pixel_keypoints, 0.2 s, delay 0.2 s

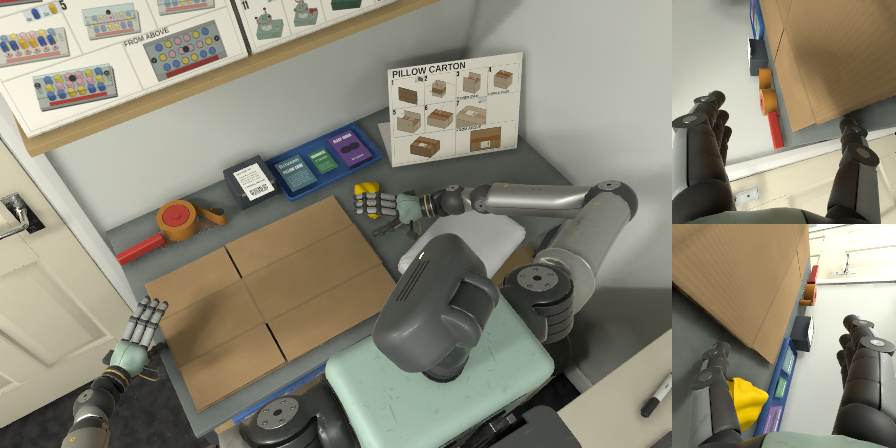R 88 -14 1406, -93 20 31, -37 -51 -77, 126, tips 0 -75 145, 23 73 146, 0 73 147, -23 73 147. L -426 243 1246, 27 -55 79, -12 79 60, 126, tips 0 77 144, 23 -73 146, 0 -73 147, -23 -73 147. Camera 1258, 1 -56 -83

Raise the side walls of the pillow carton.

R569486506535519506517478507t500500500i500499500m500500500r500500500 L294705508326679507322617507t500498501r500500500
